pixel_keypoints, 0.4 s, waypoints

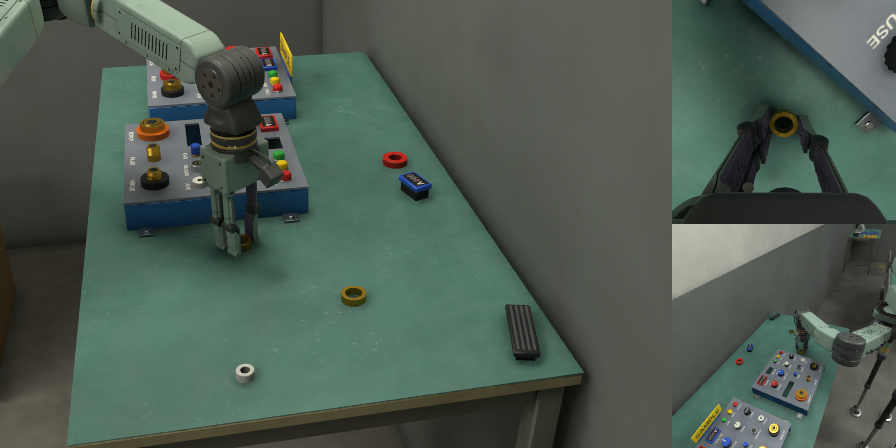R -141 16 1204, -1 85 52, 67 -38 64, 32. Base. Camera 664, 1 -85 -52

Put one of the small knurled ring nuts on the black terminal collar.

R380318474382438483389430468 B500500500
